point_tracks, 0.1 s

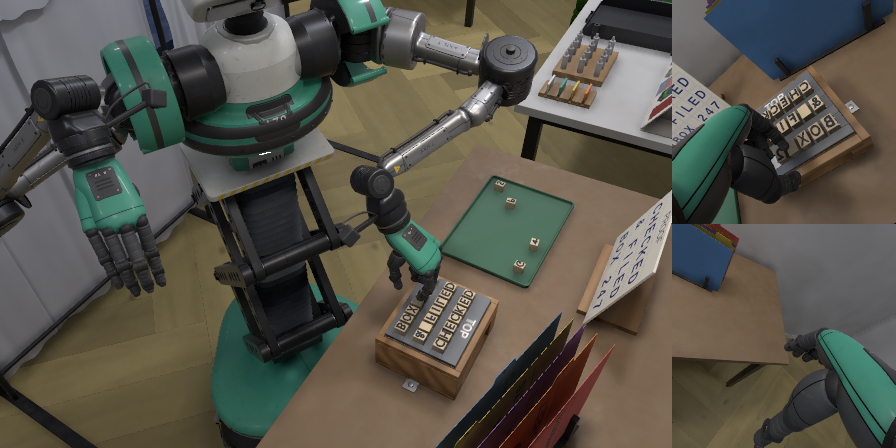R -263 38 823, 5 72 69, 48 59 -65, 96, tips 15 -12 123, 21 106 124, 4 106 125, -13 107 122, -28 104 102. L 132 116 1073, -3 68 73, -85 -41 34, 16, tips 15 -25 124, 15 -69 126, 6 -43 74, -10 -40 66, -21 -39 59. Base. Camera 954, -5 -71 -70
0: (116.0, 184.1, 0.739)
1: (131.6, 225.7, 0.860)
2: (154.5, 278.9, 0.785)
3: (0.015, -0.012, 0.123)
4: (0.021, 0.106, 0.124)
5: (0.004, 0.106, 0.125)
6: (-0.013, 0.107, 0.122)
7: (-0.028, 0.104, 0.102)
10: (418.0, 244.1, 0.985)
11: (399.9, 283.7, 1.079)
12: (418.0, 292.8, 1.067)
13: (0.015, -0.025, 0.124)
14: (0.015, -0.069, 0.126)
15: (0.006, -0.043, 0.074)
16: (-0.010, -0.040, 0.066)
17: (-0.021, -0.039, 0.059)
base: (0.000, 0.000, 0.000)

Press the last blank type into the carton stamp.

0: (116.1, 184.1, 0.738)
1: (131.7, 225.8, 0.859)
2: (154.7, 279.0, 0.784)
10: (429.3, 228.9, 0.975)
11: (409.9, 269.1, 1.071)
12: (428.6, 279.6, 1.056)
14: (0.015, -0.073, 0.126)
16: (-0.010, -0.040, 0.065)
